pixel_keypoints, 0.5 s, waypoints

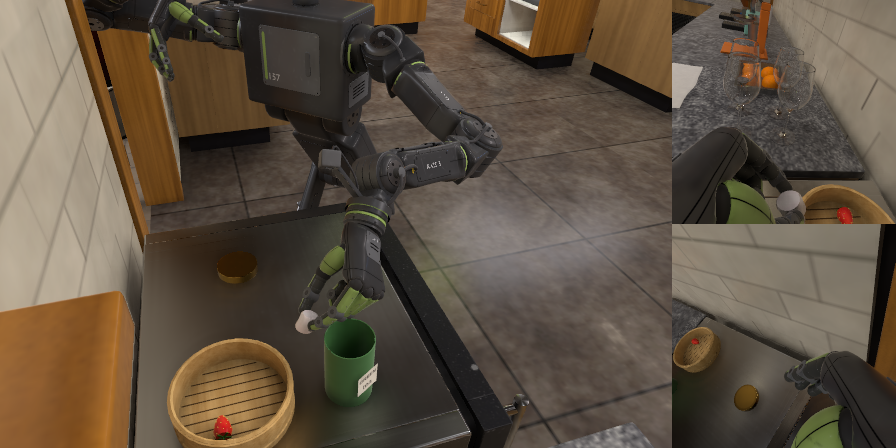R -276 -330 940, 65 76 1, -74 63 -24, 96, tips 15 -12 123, 21 106 124, 4 106 125, -13 107 122, -28 104 102. L -33 121 648, -67 73 12, -44 -52 73, 7, tips 16 -32 123, 15 -62 125, 6 -45 63, -10 -42 56, -22 -42 51. Camera 640, 0 -80 -60

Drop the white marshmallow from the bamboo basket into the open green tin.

R317173500381220500333269500 L580549546514634513522648522t500491497i501510497m500500500r500500500l500500500
